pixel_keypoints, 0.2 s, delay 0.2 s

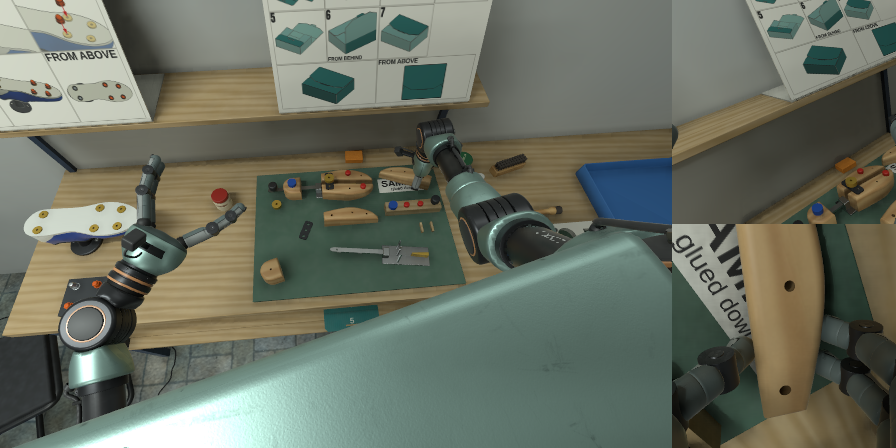R 245 -142 960, 7 27 96, 31 -92 23, 34, tips 0 -26 146, 12 27 147, -12 23 147. L -229 -57 523, 43 -84 33, 87 48 9, 126, tips 0 75 145, 12 -74 147, -12 -74 147. Base. Camera 821, 0 -47 -88

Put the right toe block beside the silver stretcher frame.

R587401500578436502581421498t500524491i500479493m500482494 L316541500
